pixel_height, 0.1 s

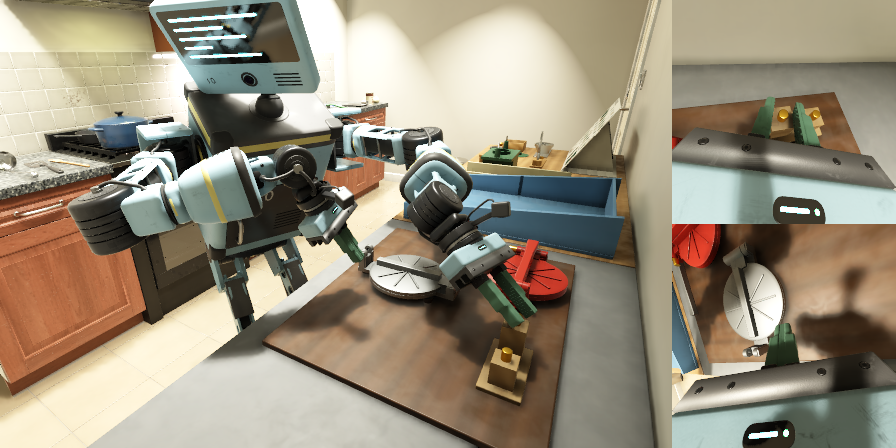R 29 342 653, 51 86 4, -50 34 -80, 0. L 263 352 473, 49 56 -66, -80 0 -60, 27. Base. Camera 452, -1 39 92, 100 3 0

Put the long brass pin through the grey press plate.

L519312100500500500473 B500500500
